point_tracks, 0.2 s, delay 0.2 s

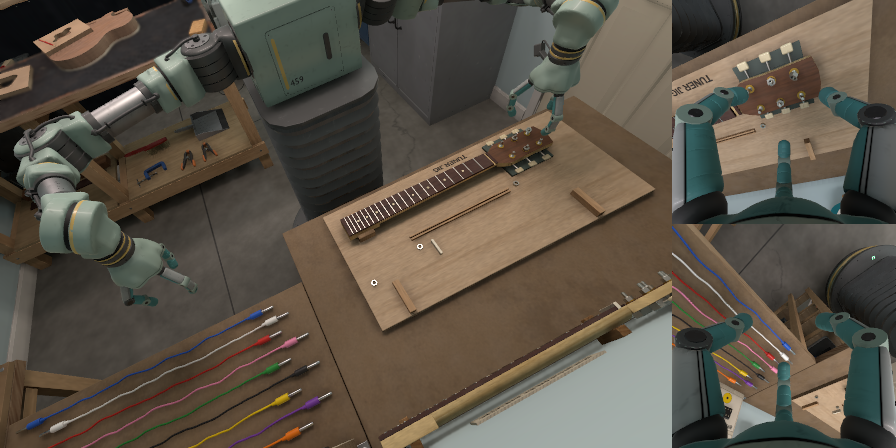R -346 126 672, 16 52 84, 69 -67 28, 80, tips 0 -48 147, 42 24 147, -42 24 147. L 494 -268 785, 16 51 84, 81 -55 18, 88, tips 0 52 147, 45 -26 147, -45 -26 147. Base. Camera 739, -16 -52 -84
0: (130.7, 258.8, 0.571)
1: (150.4, 300.4, 0.658)
2: (190.1, 266.3, 0.686)
3: (0.000, -0.048, 0.147)
4: (0.042, 0.024, 0.147)
5: (-0.042, 0.024, 0.147)
10: (556.4, 69.2, 0.683)
11: (551.2, 103.3, 0.794)
12: (520.1, 125.0, 0.775)
13: (0.000, 0.052, 0.147)
14: (0.045, -0.026, 0.147)
15: (-0.045, -0.026, 0.147)
base: (0.000, 0.000, 0.000)

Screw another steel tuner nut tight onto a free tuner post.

0: (130.6, 258.8, 0.571)
1: (150.5, 300.3, 0.658)
2: (190.1, 266.2, 0.686)
10: (549.9, 87.3, 0.695)
11: (537.4, 115.4, 0.816)
12: (523.3, 144.2, 0.776)
13: (0.000, 0.053, 0.147)
14: (0.046, -0.027, 0.147)
15: (-0.046, -0.026, 0.147)
